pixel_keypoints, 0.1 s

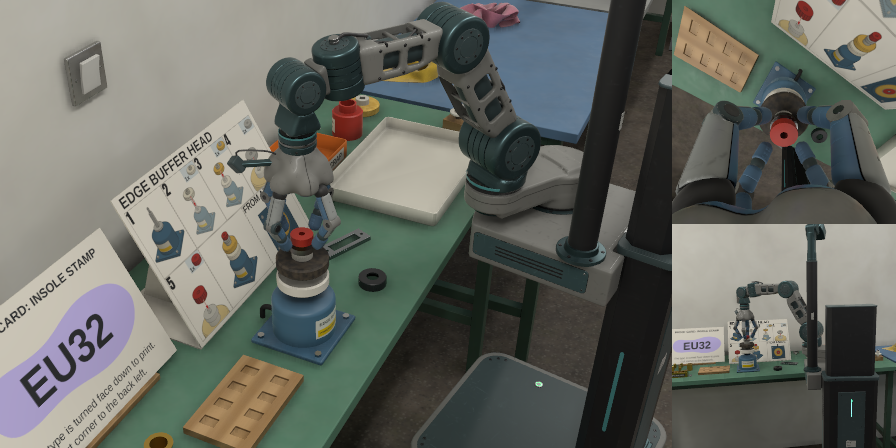R -59 12 1450, 0 83 56, 62 -44 65, 53, tips 0 -35 158, 37 0 157, 0 36 157, -37 0 157. Base. Camera 1030, 0 -83 -55

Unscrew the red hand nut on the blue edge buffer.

R462418501451524503476499499t500506500i496500500m500496500r504500500 B500500500
